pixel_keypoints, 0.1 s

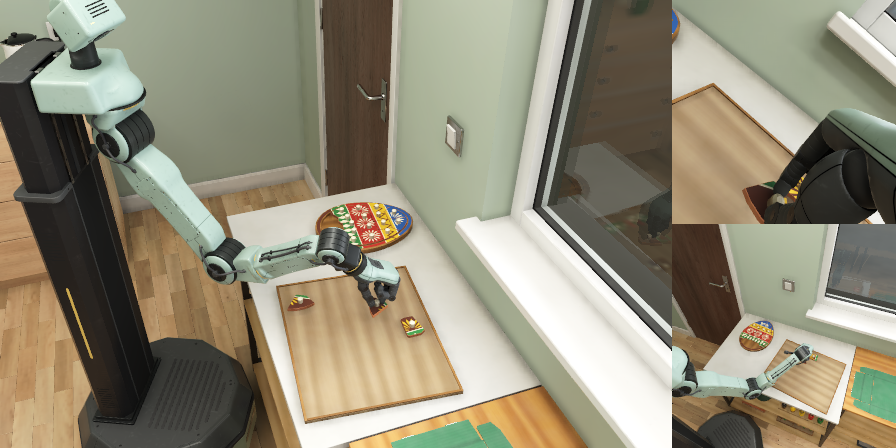R 108 197 1706, 2 80 60, 94 -21 25, 2, tips 20 40 149, 21 70 150, 8 53 77, -13 50 70. Base. Camera 2025, -2 -80 -60

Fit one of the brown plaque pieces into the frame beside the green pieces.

R534536526530589526536587524t501512496i502488496m500501499r500501498 B500500500
